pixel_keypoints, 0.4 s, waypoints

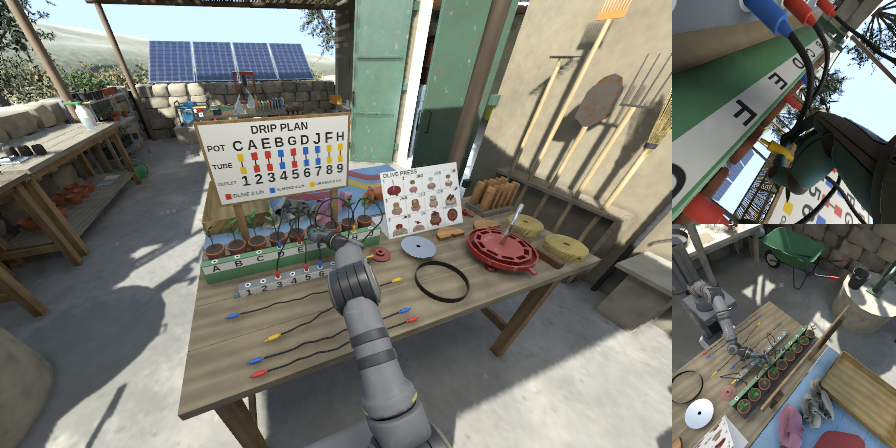R -72 17 923, -10 -45 89, -99 6 -9, 2, tips 14 28 90, 16 48 92, 6 38 52. Base. Head -20 34. Camera 1513, 0 -82 -57

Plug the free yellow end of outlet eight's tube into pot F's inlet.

R483526497483507502480507503t501507497i500492496m500500500 B500500500
